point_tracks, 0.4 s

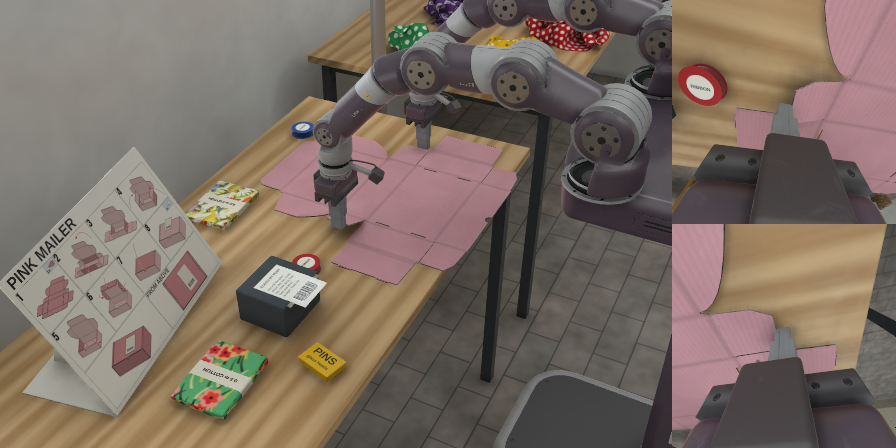R 216 -199 2024, 6 79 60, 51 -54 67, 0. L 5 -6 1729, 4 81 59, 51 -53 68, 0. Base. Camera 1076, -5 -80 -60
0: (422.9, 99.5, 1.951)
1: (420.7, 144.4, 2.017)
2: (424.3, 140.6, 2.031)
10: (334.9, 172.4, 1.658)
11: (339.8, 217.8, 1.736)
12: (334.9, 222.8, 1.722)
base: (0.000, 0.000, 0.000)

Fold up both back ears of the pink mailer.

0: (422.7, 99.7, 1.951)
1: (420.2, 144.8, 2.016)
2: (423.8, 141.0, 2.029)
10: (337.3, 158.6, 1.650)
11: (346.0, 199.7, 1.738)
12: (341.4, 205.6, 1.726)
